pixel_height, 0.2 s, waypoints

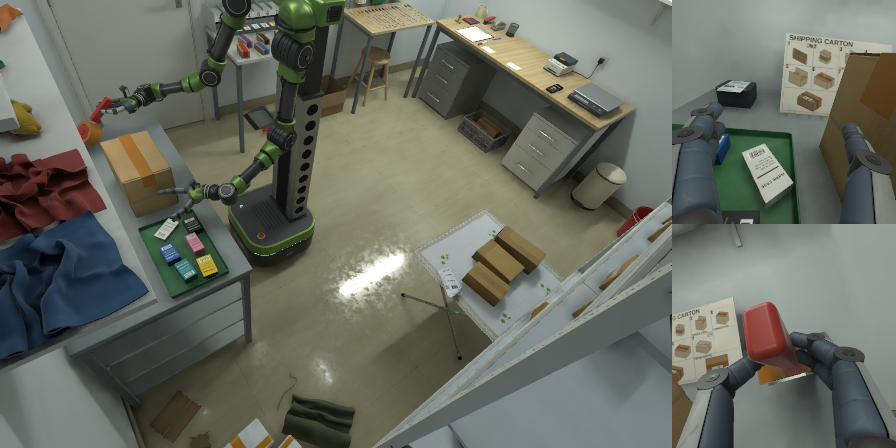R -884 1152 1451, -79 -1 -61, -61 17 78, 16, tips 0 -17 143, 12 13 145, -12 19 147. L -479 1199 976, -81 9 -58, -58 0 82, 126, tips 0 75 146, 12 -74 147, -12 -74 147. Base. Camera 1333, 13 77 62, 99 -16 0

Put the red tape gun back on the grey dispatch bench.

R104116140520499482485t500530484i500478490m500467483 L166204133500500500500t500500500i500501501m500500500 B500500500
